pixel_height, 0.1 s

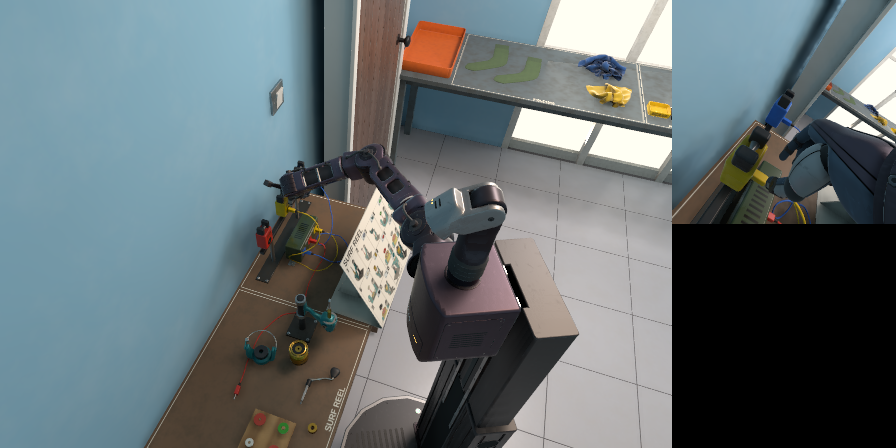R -119 1152 1137, -18 98 7, 36 0 93, 14, tips 13 21 104, 13 58 105, 5 36 62, -8 34 56, -18 33 50. Base. Camera 1373, 1 74 67, 100 -2 0

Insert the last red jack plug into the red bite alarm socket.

R293201219500496500499t500499500i500500500m500500500r500500499l500500500 B500500500
